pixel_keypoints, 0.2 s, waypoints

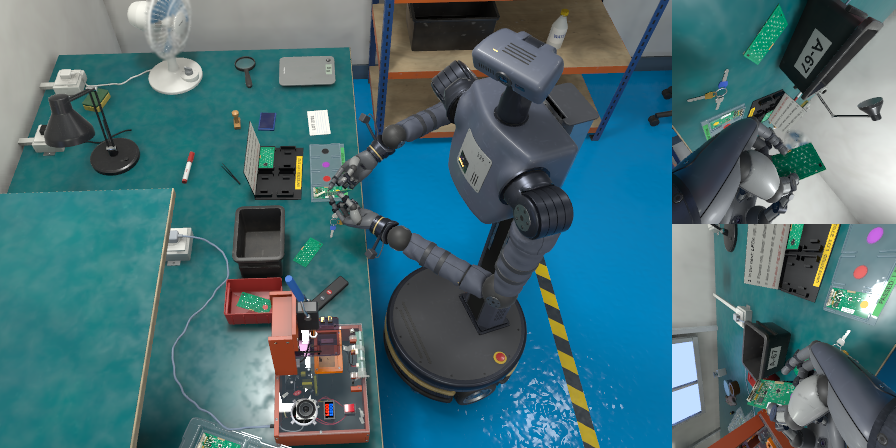R 3 -120 1743, -54 67 -51, -53 20 82, 29, tips 15 16 124, 15 77 125, 6 43 74, -10 40 66, -21 39 59. L 1 -78 1730, -61 -78 -18, 53 -22 -82, 19, tips 15 -23 124, 15 -70 125, 7 -45 63, -10 -43 56, -22 -42 51. Base. Camera 1542, 0 -59 -81

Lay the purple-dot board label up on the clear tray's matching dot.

R519404496505441497496447497t500500500i499500500m500500500r500500500l500500500 L524506500502457504497461497t500492498i501508498m500501501r500500501l500500500 B500500500
